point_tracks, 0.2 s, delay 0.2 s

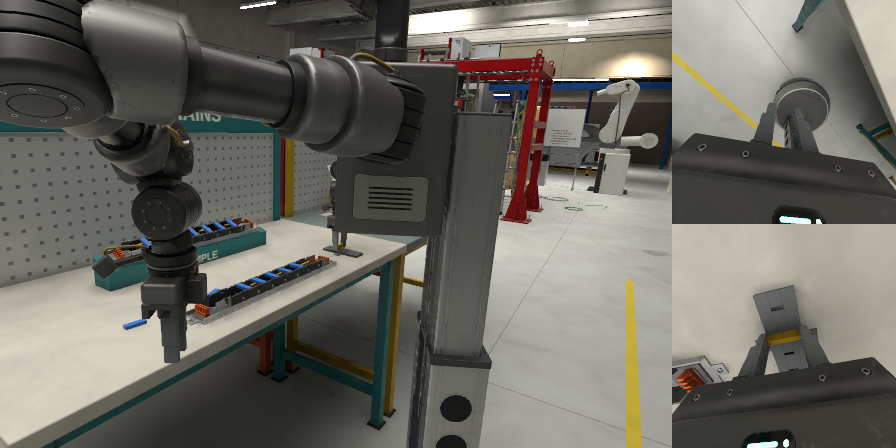R 13 81 1605, -4 97 23, 56 -17 81, 43. L -236 183 621, -4 97 23, -6 -24 97, 22. Base. Camera 476, 4 -97 -23
0: (339.7, 213.5, 1.577)
1: (333.7, 246.2, 1.580)
2: (342.9, 242.6, 1.631)
10: (170.8, 270.0, 0.593)
11: (178.9, 339.9, 0.642)
12: (170.0, 355.0, 0.601)
base: (0.000, 0.000, 0.000)

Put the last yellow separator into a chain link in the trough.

0: (338.5, 205.6, 1.564)
1: (333.2, 238.3, 1.570)
2: (341.2, 235.4, 1.614)
